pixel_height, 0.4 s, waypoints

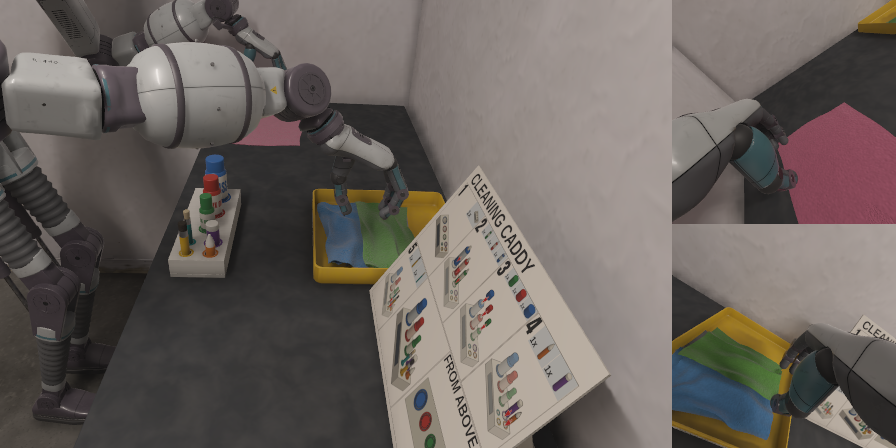R 83 481 820, 6 100 1, 100 -6 2, 49, tips 22 23 153, 30 92 155, 6 92 154. L -195 501 1554, 0 100 -4, -100 0 -3, 49, tips 22 -23 154, 30 -92 155, 6 -93 154. Base. Camera 611, 3 54 84, 100 -6 0

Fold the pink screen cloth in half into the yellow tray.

R365205130500500500499t500500500i500500500m500501500 L258080116505500500501t500500500i500500500m500500500 B500500500
